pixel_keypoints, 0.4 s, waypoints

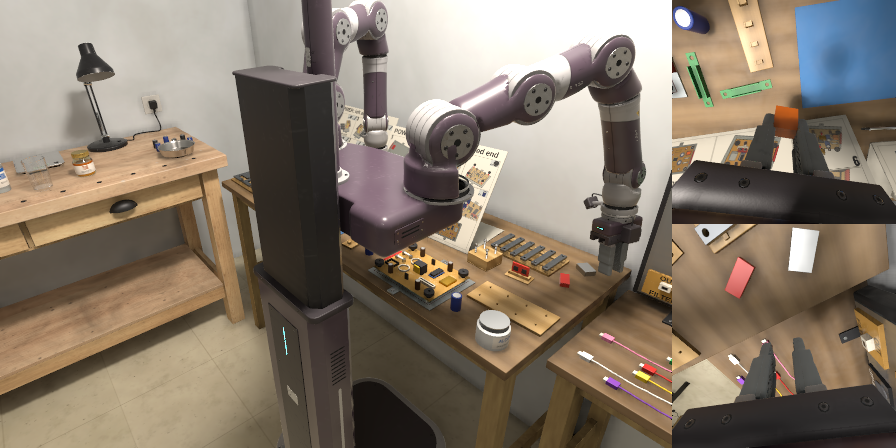R 635 100 1017, 10 93 35, 94 -20 27, 24. L 126 -95 1370, 5 88 46, -36 -42 84, 25. Base. Camera 678, -5 -88 -47

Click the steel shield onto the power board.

R763481558743547573761546563 L539398500538451492540455508 B500500500
